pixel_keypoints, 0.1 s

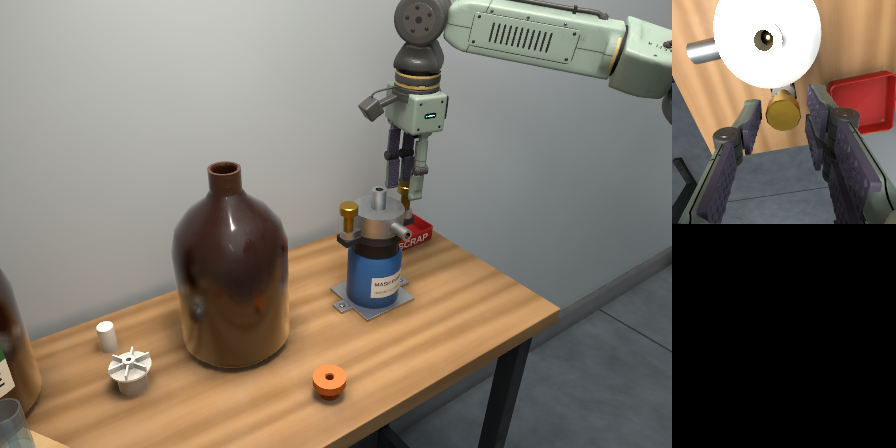R 110 -65 885, -2 86 51, -40 -47 78, 37. Base. Camera 584, 3 -86 -51

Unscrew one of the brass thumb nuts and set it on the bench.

R577324500579447500561424500
